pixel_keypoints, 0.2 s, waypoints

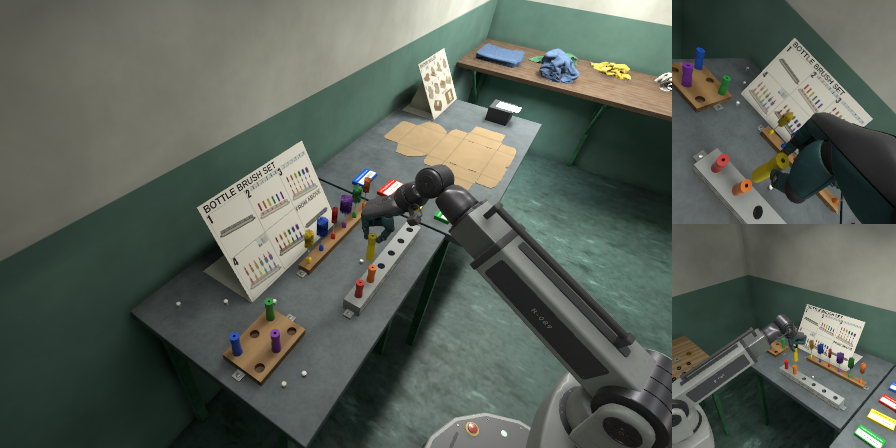R 95 33 984, -6 75 66, -92 -29 25, 1, tips 15 32 121, 16 63 122, 7 32 70, -8 28 64, -17 31 56. Base. Camera 874, 6 -75 -66

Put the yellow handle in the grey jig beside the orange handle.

R553469576548520572544518570t502516494i503483496m500499501r500500498l501499502 B500500500
